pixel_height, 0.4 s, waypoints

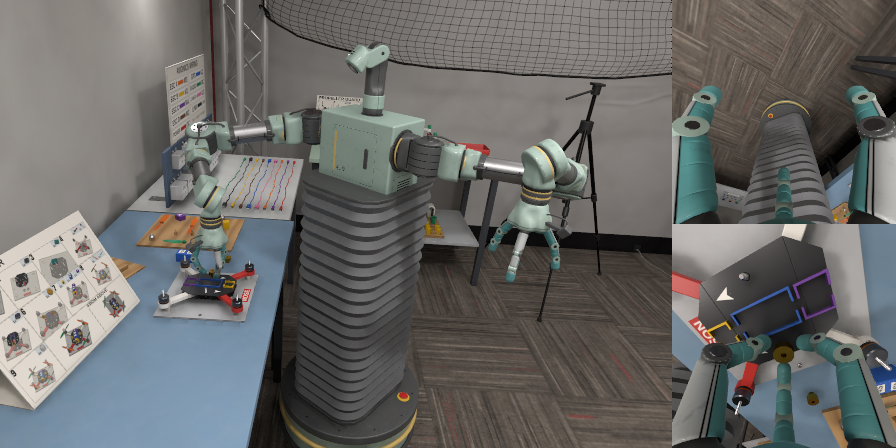R -322 749 1280, -1 100 0, -57 0 82, 35, tips 0 -25 147, 22 12 147, -22 13 147. L 452 506 982, 0 100 0, -53 0 -85, 142, tips 0 82 147, 71 -41 147, -71 -41 147. Base. Camera 810, 3 41 91, 100 -6 0

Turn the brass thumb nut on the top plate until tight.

R212269061500365500501t500500500i499500500m499500500 L518261304500501500500 B500500499
